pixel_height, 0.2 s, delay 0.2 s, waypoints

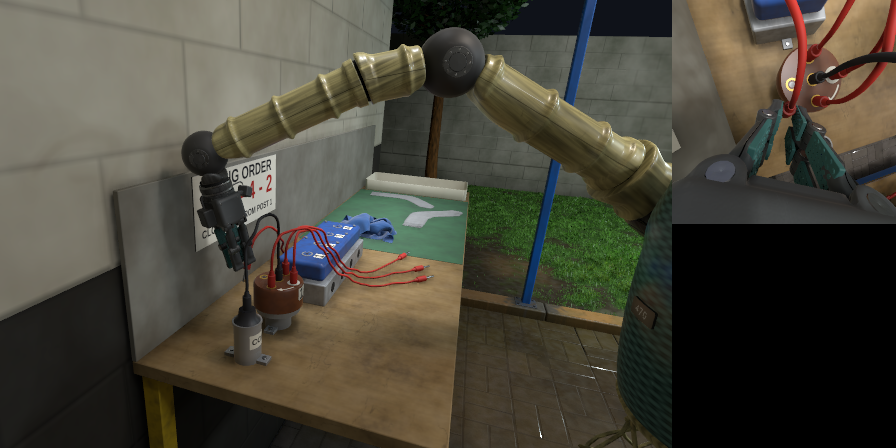R -188 350 821, 25 96 10, 67 -9 -74, 15. Camera 520, 2 31 95, 100 -5 0

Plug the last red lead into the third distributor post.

R251245189530510479485
